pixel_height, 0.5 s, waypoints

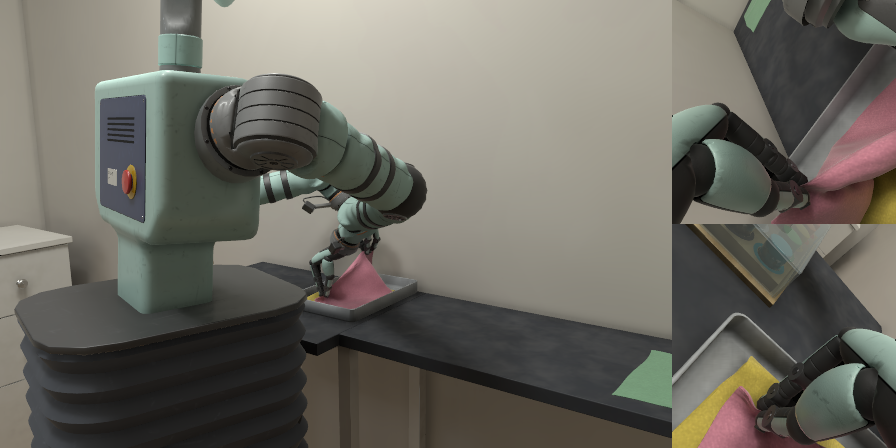R -36 397 1331, 0 100 -1, -73 0 68, 0, tips 13 31 105, 19 40 105, 4 40 106. L 64 324 1418, 14 98 16, -81 2 58, 0, tips 11 -32 106, 16 -42 105, 3 -41 106. Base. Camera 429, 0 18 98, 100 2 0

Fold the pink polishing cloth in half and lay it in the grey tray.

R328278064501500500500t502521492i497490495m500492496 L369247111500500500500t504480493i500513494m501506496 B500500500
